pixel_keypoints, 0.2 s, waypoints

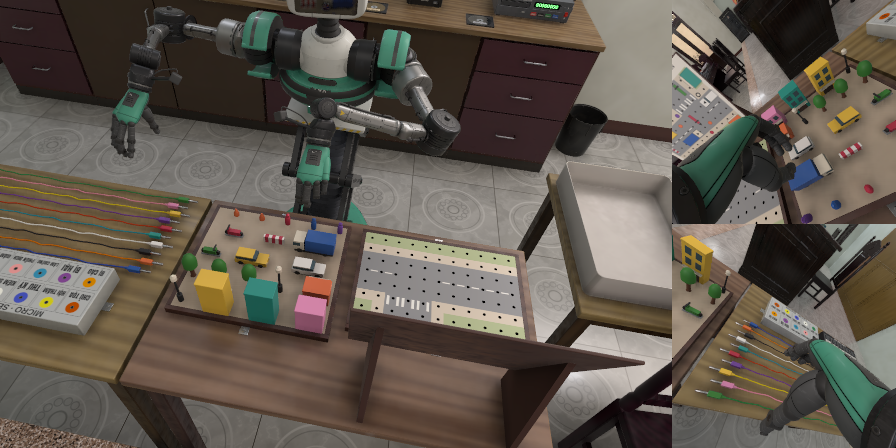R -531 -226 1218, -6 69 72, -37 66 -65, 96, tips 15 -12 123, 21 106 124, 4 106 125, -13 107 122, -28 104 102. L -75 -69 1122, -6 68 73, 18 -71 68, 17, tips 16 -31 123, 23 -63 125, 6 -64 124, -10 -40 65, -22 -39 59. Base. Camera 1790, 5 -68 -73

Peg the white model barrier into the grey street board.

R296319500t500500500i500500500r500500500l500500500 L455420529457464529453481525t499503501i500497501m501498501r500500501l500500500
